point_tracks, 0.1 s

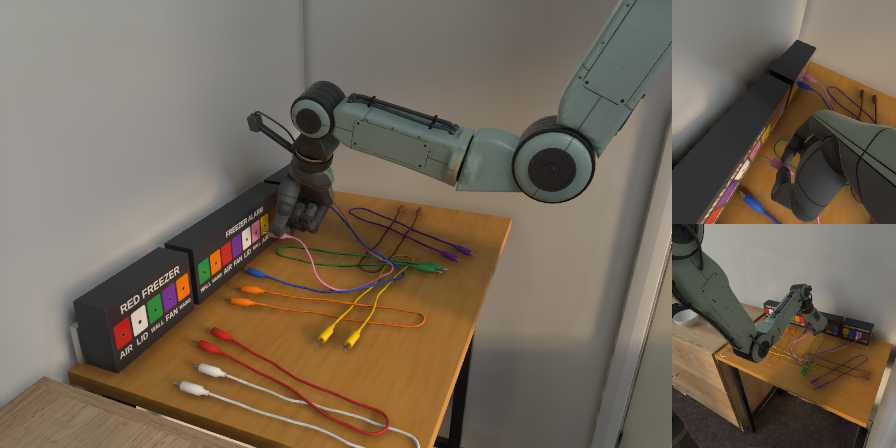R -98 26 1017, -40 91 14, 29 -1 96, 0, tips 23 42 129, 25 67 131, 8 54 76, -13 52 68. Camera 494, 0 -91 -41
0: (306.6, 175.7, 1.001)
1: (277.9, 237.8, 1.008)
2: (282.2, 237.4, 1.027)
3: (0.023, 0.042, 0.129)
4: (0.025, 0.067, 0.131)
5: (0.008, 0.054, 0.076)
6: (-0.013, 0.052, 0.068)

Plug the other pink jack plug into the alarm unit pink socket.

0: (302.1, 177.5, 1.004)
1: (272.6, 238.7, 1.014)
2: (277.8, 238.5, 1.032)
3: (0.024, 0.047, 0.127)
4: (0.026, 0.062, 0.128)
6: (-0.013, 0.051, 0.067)
